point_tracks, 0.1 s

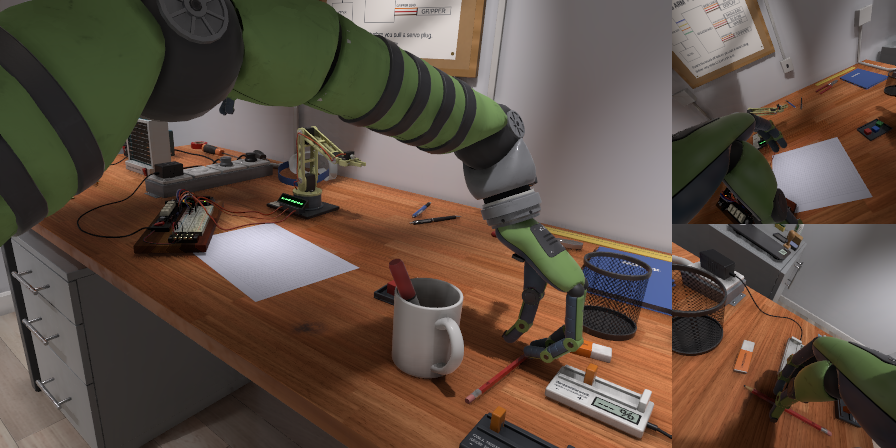R 230 140 596, -12 90 43, 66 39 -64, 15, tips 15 26 147, 23 56 144, 6 57 143. L -221 -181 760, 11 97 22, -66 24 -71, 104, tips 15 19 143, 23 -100 144, 6 -100 144. Camera 1110, 2 -94 -33
0: (552.4, 251.9, 0.545)
1: (509.4, 329.1, 0.608)
2: (535.6, 344.7, 0.585)
3: (0.015, 0.026, 0.147)
4: (0.023, 0.056, 0.144)
5: (0.006, 0.057, 0.143)
10: (180.2, 26.2, 0.733)
11: (157.6, 110.2, 0.716)
12: (226.4, 104.8, 0.803)
13: (0.015, 0.019, 0.143)
14: (0.023, -0.100, 0.144)
15: (0.006, -0.100, 0.144)

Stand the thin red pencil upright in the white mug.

0: (549.5, 268.3, 0.551)
1: (507.4, 343.0, 0.614)
2: (533.1, 358.9, 0.592)
10: (180.2, 26.2, 0.733)
11: (157.5, 110.2, 0.716)
12: (226.5, 104.8, 0.804)
15: (0.006, -0.101, 0.144)
